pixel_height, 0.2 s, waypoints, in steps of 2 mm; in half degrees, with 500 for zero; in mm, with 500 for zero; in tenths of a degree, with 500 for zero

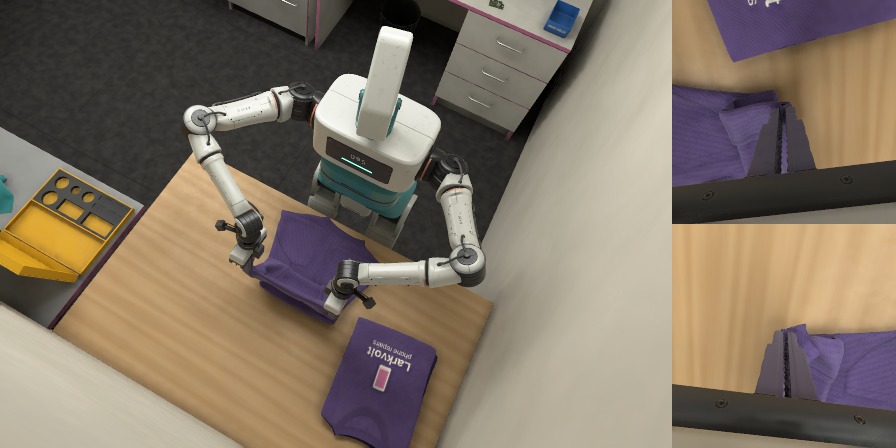R -155 1518 524, -8 99 -14, 47 16 87, 3. L 112 1511 386, -7 99 -14, -47 -16 -87, 7. Base. Camera 2456, 7 91 41, 100 -8 0

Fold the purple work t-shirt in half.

R242273470496500502499 L328319474496500503499
